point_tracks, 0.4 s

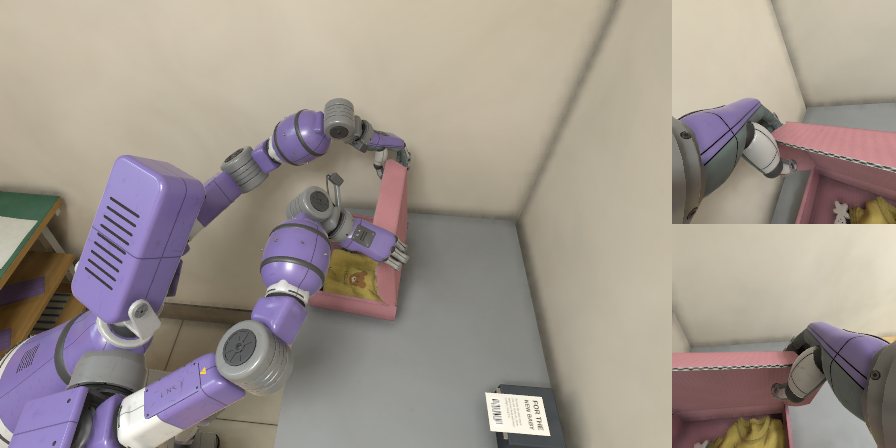R 114 55 981, 37 32 87, 82 32 -47, 34, tips 15 23 124, 21 71 125, 4 72 126, -13 71 122. L 144 -124 1138, 21 74 64, -86 45 -24, 35, tips 15 -22 124, 21 -72 126, 4 -72 125, -12 -72 121. Base. Camera 1002, 1 -67 -74
0: (371.3, 231.4, 0.876)
1: (377.0, 244.2, 0.993)
2: (399.1, 253.0, 0.968)
3: (0.015, 0.023, 0.124)
4: (0.021, 0.071, 0.125)
5: (0.004, 0.072, 0.126)
6: (-0.013, 0.071, 0.122)
10: (386.2, 131.4, 1.062)
11: (383.7, 178.0, 1.131)
12: (401.9, 168.7, 1.145)
13: (0.015, -0.022, 0.124)
14: (0.021, -0.072, 0.126)
15: (0.004, -0.072, 0.125)
16: (-0.012, -0.072, 0.121)
base: (0.000, 0.000, 0.000)

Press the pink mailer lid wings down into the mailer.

0: (369.3, 234.1, 0.874)
1: (377.4, 246.0, 0.991)
2: (398.5, 255.7, 0.964)
3: (0.015, 0.022, 0.125)
5: (0.004, 0.068, 0.124)
10: (385.5, 130.9, 1.065)
11: (384.4, 177.7, 1.133)
12: (401.5, 168.5, 1.146)
14: (0.021, -0.068, 0.125)
15: (0.004, -0.071, 0.125)
16: (-0.013, -0.073, 0.121)
